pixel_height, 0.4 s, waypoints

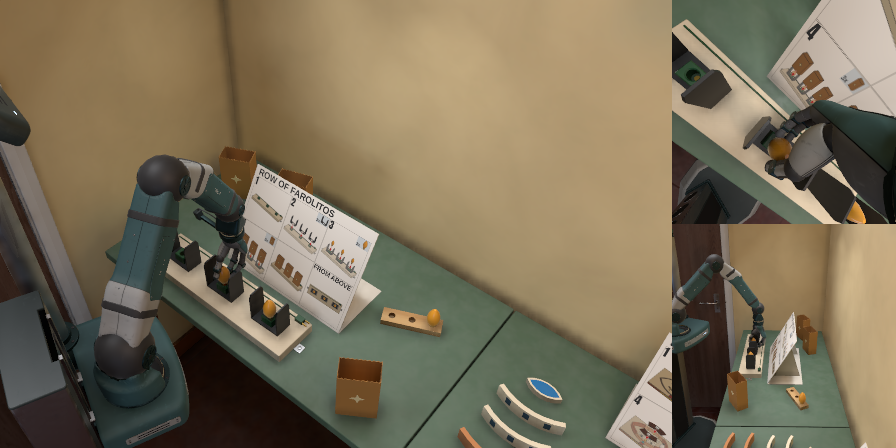R -273 1358 1170, -38 80 -47, 51 60 62, 39, tips 15 21 124, 25 74 126, 7 76 125. Base. Camera 1451, 2 70 71, 100 -2 0

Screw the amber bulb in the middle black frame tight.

R222273093500426500480t500505500i499493500m500495500 B500500500
